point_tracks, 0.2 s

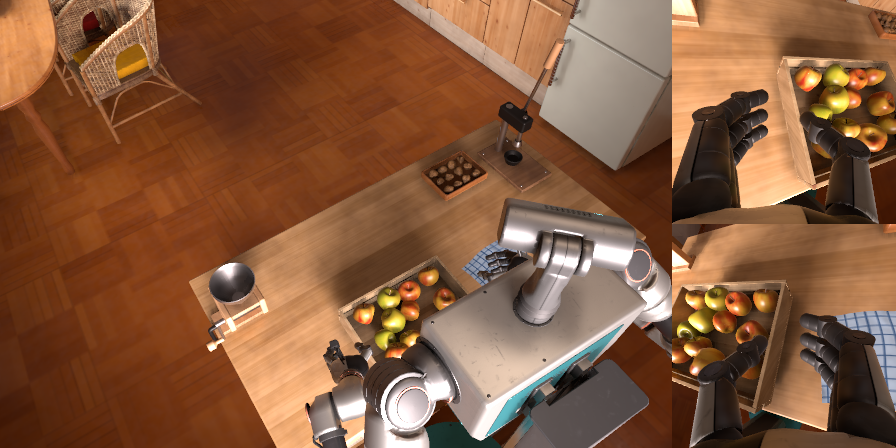R 438 129 1480, -61 8 79, 69 -43 58, 36, tips 0 -28 145, 23 26 147, 0 26 147, -23 26 147. L 32 333 1354, -2 -22 98, 92 -38 -7, 36, tips 0 27 145, 23 -26 146, 0 -26 146, -23 -26 146. Base. Camera 1452, -6 -60 -80
0: (525.3, 267.6, 1.385)
1: (482.5, 272.9, 1.464)
2: (492.7, 263.4, 1.496)
3: (0.000, -0.028, 0.145)
4: (0.023, 0.026, 0.147)
5: (0.000, 0.026, 0.147)
6: (-0.023, 0.026, 0.147)
10: (349.5, 372.7, 1.237)
11: (357.1, 345.9, 1.352)
12: (337.6, 353.6, 1.356)
13: (0.000, 0.027, 0.145)
14: (0.023, -0.026, 0.146)
15: (0.000, -0.026, 0.146)
16: (-0.023, -0.026, 0.146)
base: (0.000, 0.000, 0.000)

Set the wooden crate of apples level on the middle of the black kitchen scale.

done
